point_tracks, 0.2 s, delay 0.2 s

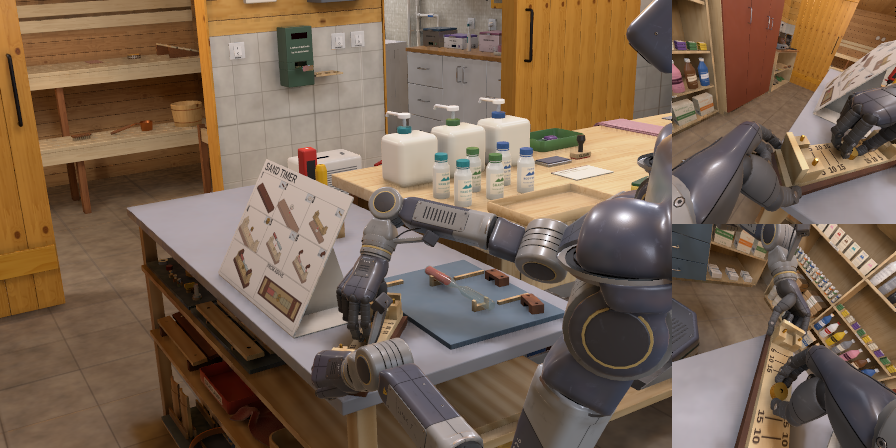R 62 200 1475, 5 95 30, -54 28 -79, 21, tips 15 27 125, 24 62 126, 7 64 126, -10 40 66, -22 39 59. L 21 260 1367, 27 38 88, 95 5 -32, 35, tips 15 -12 124, 15 -79 125, 6 -45 63, -10 -43 56, -22 -42 51. Base. Camera 1494, -5 -95 -31
0: (366.2, 270.5, 1.439)
1: (374.1, 326.6, 1.491)
2: (363.0, 335.2, 1.459)
3: (0.015, 0.027, 0.125)
4: (0.024, 0.062, 0.126)
5: (0.007, 0.064, 0.126)
6: (-0.010, 0.040, 0.066)
7: (-0.022, 0.039, 0.059)
10: (327.7, 358.2, 1.261)
11: (362.7, 375.9, 1.359)
12: (332.2, 372.2, 1.376)
13: (0.015, -0.012, 0.124)
14: (0.015, -0.079, 0.125)
15: (0.006, -0.045, 0.063)
16: (-0.010, -0.043, 0.056)
17: (-0.022, -0.042, 0.051)
base: (0.000, 0.000, 0.000)

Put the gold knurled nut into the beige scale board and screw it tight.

0: (366.3, 270.9, 1.439)
1: (373.2, 329.0, 1.483)
2: (364.4, 333.1, 1.469)
3: (0.017, 0.044, 0.120)
4: (0.022, 0.056, 0.123)
5: (0.006, 0.055, 0.122)
6: (-0.010, 0.040, 0.063)
7: (-0.021, 0.039, 0.057)
10: (327.7, 358.6, 1.262)
11: (358.4, 375.7, 1.361)
12: (336.4, 373.1, 1.374)
13: (0.015, -0.034, 0.121)
14: (0.017, -0.059, 0.122)
16: (-0.011, -0.043, 0.056)
